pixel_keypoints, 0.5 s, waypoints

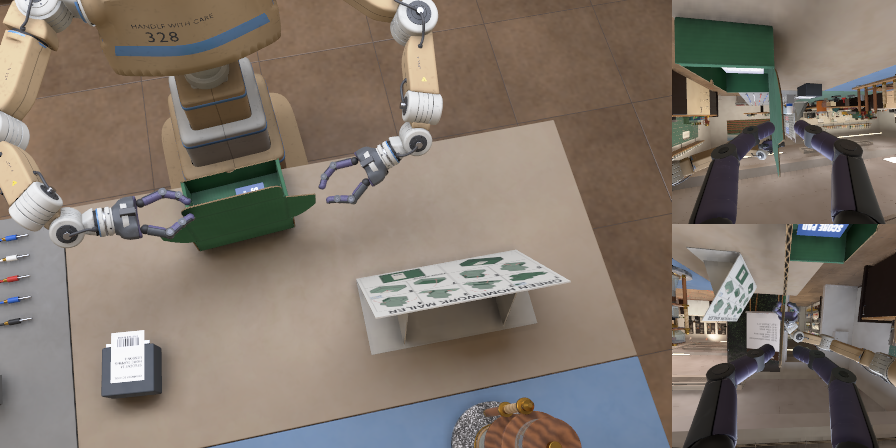R -320 -30 1332, 93 -16 32, -26 -91 32, 20, tips 0 -19 146, 0 18 146. L -18 -76 1460, -84 50 22, 44 85 -29, 22, tips 0 20 146, 0 -19 147. Base. Camera 1545, 1 -33 -94

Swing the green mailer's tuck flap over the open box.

R293488501352482502349469498t500510500i500491500 L535410500496463499487437501t500499500i500500500 B500500500
